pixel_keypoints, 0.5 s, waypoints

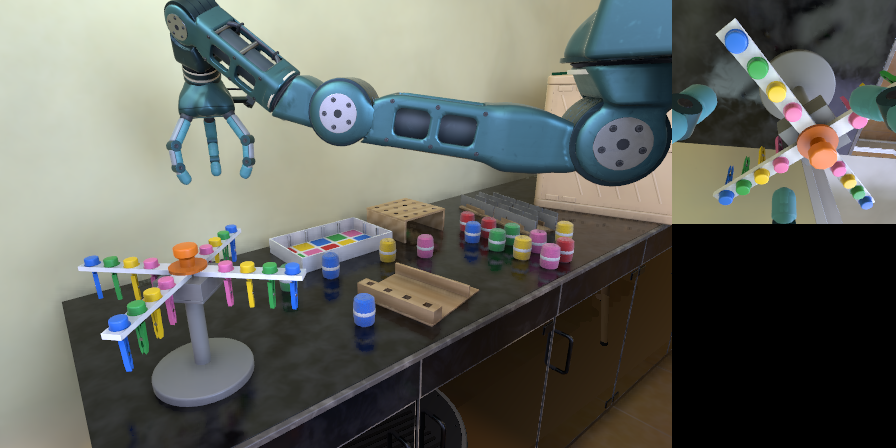R -211 -93 756, 7 97 23, 25 20 -95, 94, tips 0 -56 153, 48 27 153, -48 27 153. Base. Camera 475, -4 -95 -32

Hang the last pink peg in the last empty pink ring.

R382297517390406499393396489t500497500i503502500m497502500 B500500500
